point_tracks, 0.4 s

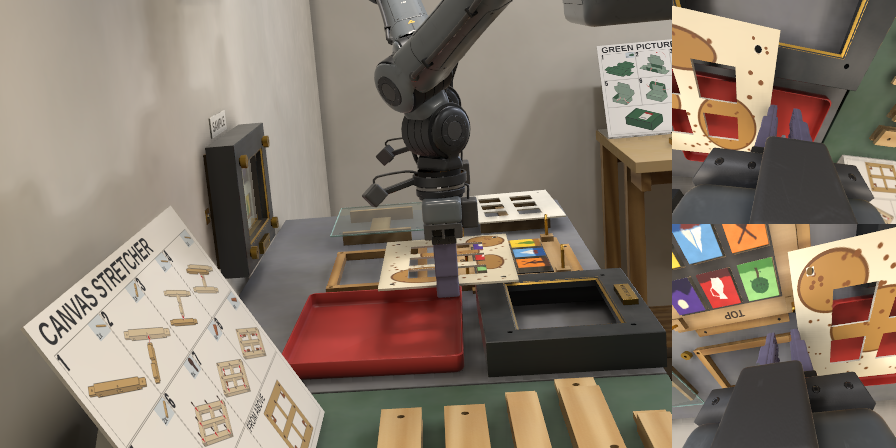R 177 13 1604, 10 97 23, -9 24 -97, 21. L 149 81 1312, 10 97 21, -10 22 -97, 21. Base. Camera 1349, -10 -97 -22
0: (438.5, 158.4, 1.576)
1: (443.9, 227.7, 1.623)
2: (444.2, 234.0, 1.584)
10: (440.0, 195.3, 1.288)
11: (446.9, 287.8, 1.293)
12: (446.7, 279.4, 1.332)
base: (0.000, 0.000, 0.000)

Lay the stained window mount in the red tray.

0: (390.4, 172.0, 1.519)
1: (397.5, 243.8, 1.566)
2: (396.1, 250.6, 1.525)
10: (376.6, 213.5, 1.237)
11: (383.1, 309.8, 1.242)
12: (385.5, 299.7, 1.283)
